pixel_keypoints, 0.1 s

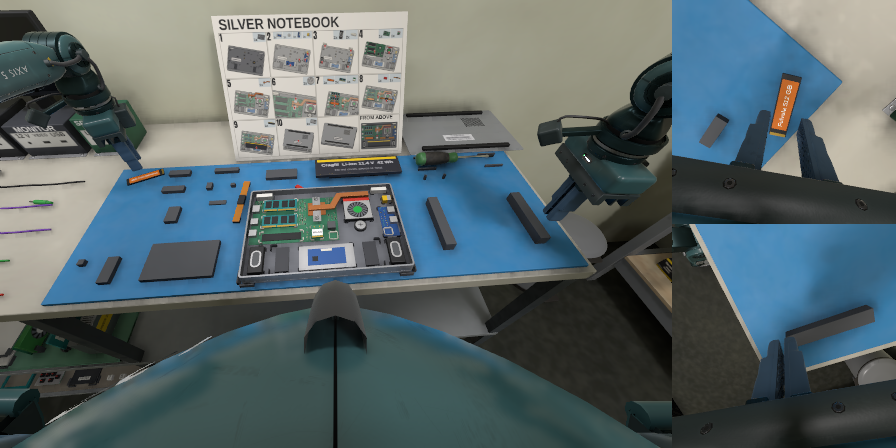R 364 -21 451, 0 62 78, 5 -78 62, 4. L -445 -141 600, 0 63 78, -48 -68 55, 29. Base. Head 0 52. Camera 440, 0 -62 -78

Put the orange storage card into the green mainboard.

R774390500721489497712469503 L263331510300398509302417509 B500500500
